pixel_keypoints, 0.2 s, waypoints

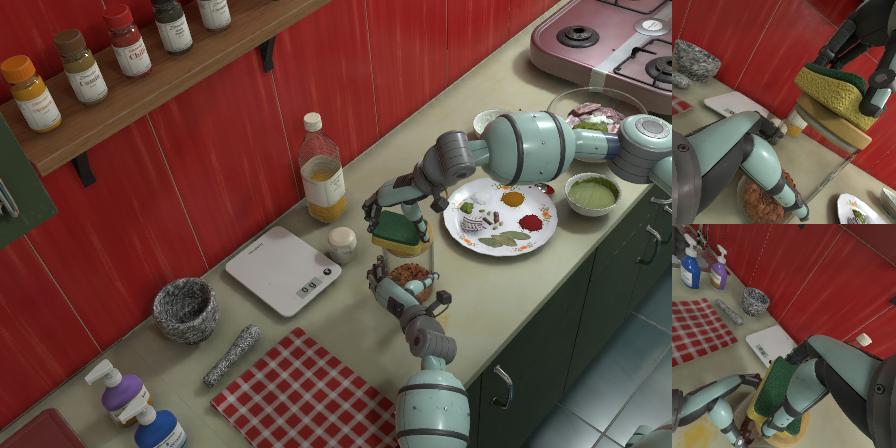R 116 12 1268, 12 69 72, -91 -21 35, 89, tips 15 -5 125, 21 99 126, 4 101 125, -13 97 122. L 141 91 1364, 35 -42 83, 93 24 -27, 96, tips 15 10 124, 21 -104 125, 4 -99 125, -12 -96 121. Camera 1135, -12 -69 -72

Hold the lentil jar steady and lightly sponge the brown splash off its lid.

R566437500596516500544499499t500502501i500500500m500500500r500499500 L552613500594577501545556499t499493501i500503501m500503500r500501500
